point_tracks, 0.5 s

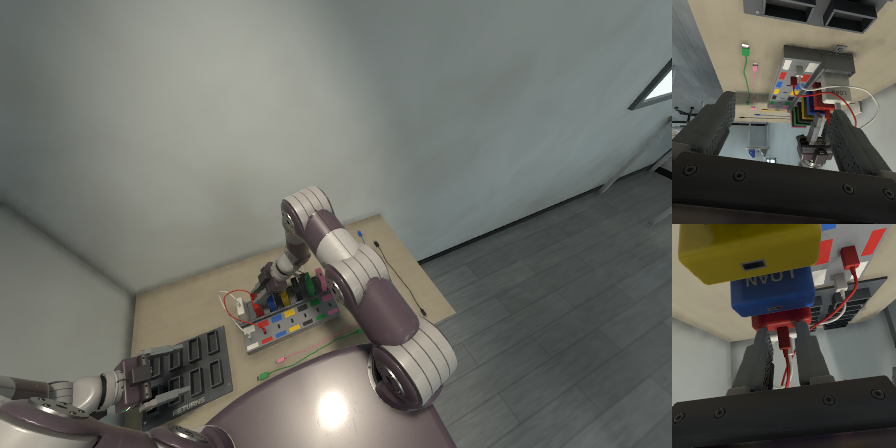R -262 239 826, -65 68 34, 41 69 -60, 26. L -398 369 630, 55 18 82, -46 -75 48, 94. Base. Camera 910, 0 -66 -75
0: (277.2, 272.9, 0.786)
1: (255.0, 289.0, 0.840)
2: (257.9, 300.9, 0.813)
10: (118.6, 385.2, 0.532)
11: (174.7, 346.4, 0.657)
12: (182.1, 392.5, 0.603)
base: (0.000, 0.000, 0.000)

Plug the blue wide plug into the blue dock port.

0: (293.6, 259.0, 0.777)
1: (269.4, 271.1, 0.841)
2: (275.6, 287.3, 0.814)
10: (118.7, 385.0, 0.532)
11: (174.8, 346.3, 0.658)
12: (182.1, 392.4, 0.603)
